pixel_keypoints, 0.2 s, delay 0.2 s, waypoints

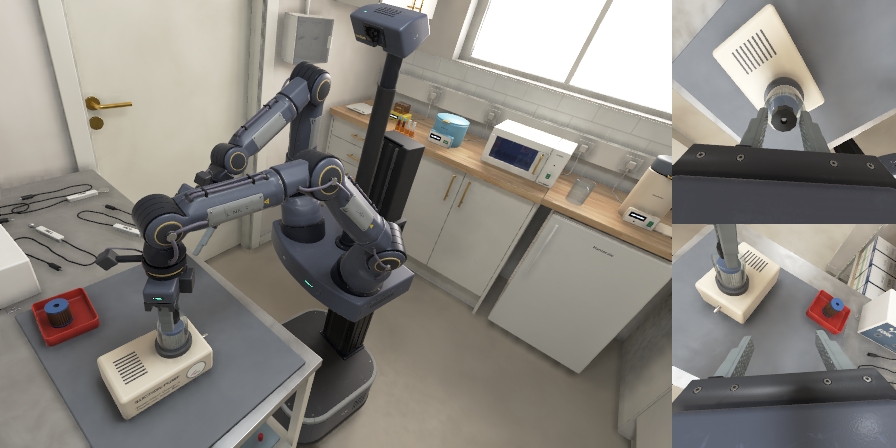R -358 39 819, -47 87 -15, -87 -48 -13, 79. L -319 176 691, -18 81 55, -14 -58 80, 40. Base. Camera 755, 18 -81 -55

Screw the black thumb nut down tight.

R371457500363539500324508500 L330567500336629478334641524 B500500500
